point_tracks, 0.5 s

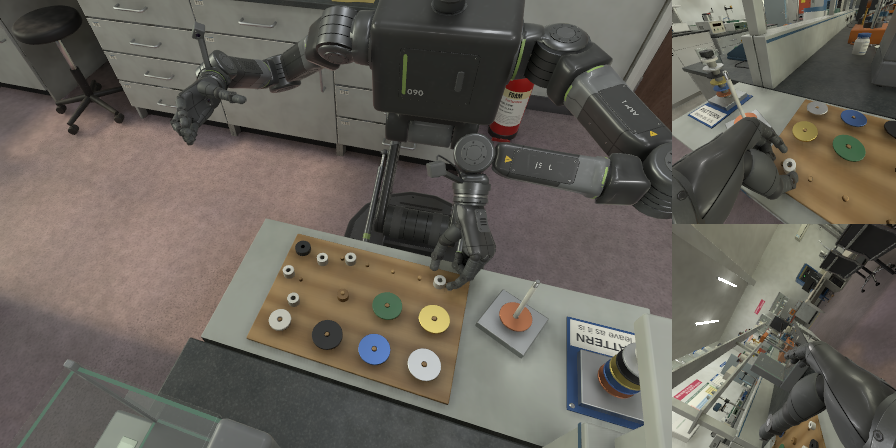R -228 -207 776, 63 48 -61, -76 52 -39, 96, tips 15 -12 123, 21 106 124, 4 106 125, -13 107 122, -28 104 102. L 199 93 772, -41 74 53, -47 -67 58, 19, tips 15 -23 124, 16 -70 125, 6 -44 75, -10 -40 66, -22 -39 59. Base. Camera 1513, -5 -62 -78
0: (185.1, 92.4, 0.849)
1: (238.8, 98.5, 0.799)
2: (183.9, 124.4, 0.754)
3: (0.015, -0.012, 0.123)
4: (0.021, 0.106, 0.124)
5: (0.004, 0.106, 0.125)
6: (-0.013, 0.107, 0.122)
7: (-0.028, 0.104, 0.102)
10: (482.0, 225.2, 0.709)
11: (436.6, 265.8, 0.783)
12: (449.6, 281.4, 0.760)
13: (0.015, -0.023, 0.124)
14: (0.016, -0.070, 0.125)
15: (0.006, -0.044, 0.075)
16: (-0.010, -0.040, 0.066)
17: (-0.022, -0.039, 0.059)
base: (0.000, 0.000, 0.000)

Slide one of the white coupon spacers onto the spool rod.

0: (185.3, 92.4, 0.849)
1: (238.9, 98.4, 0.799)
2: (184.0, 124.3, 0.754)
10: (478.6, 231.0, 0.720)
11: (435.8, 272.5, 0.791)
12: (445.0, 283.7, 0.774)
13: (0.015, -0.029, 0.124)
14: (0.016, -0.062, 0.125)
15: (0.006, -0.043, 0.075)
16: (-0.010, -0.040, 0.067)
17: (-0.021, -0.039, 0.059)
